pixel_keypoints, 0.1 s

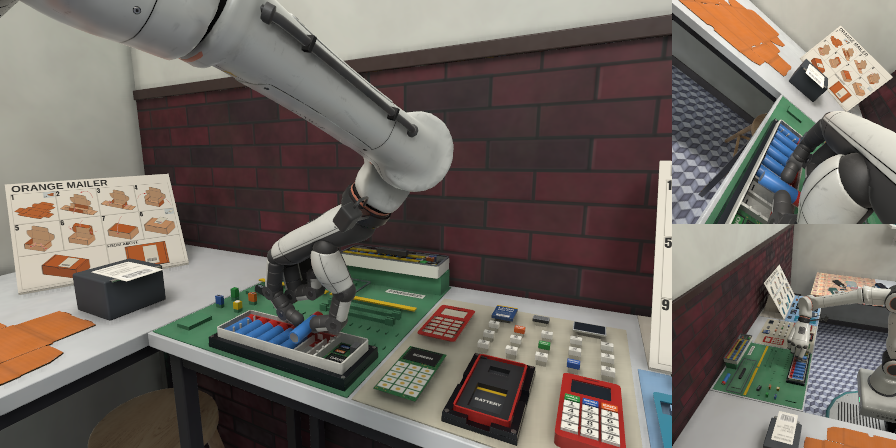R -40 151 603, 1 96 27, -85 -13 51, 3, tips 24 49 155, 25 83 157, 9 63 89, -14 60 80, -31 59 73. Base. Camera 309, -3 -98 -20

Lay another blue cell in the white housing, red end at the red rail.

R469548501476666503466661500t501508497i501493497m500500500r500500500l501499500 B500500500
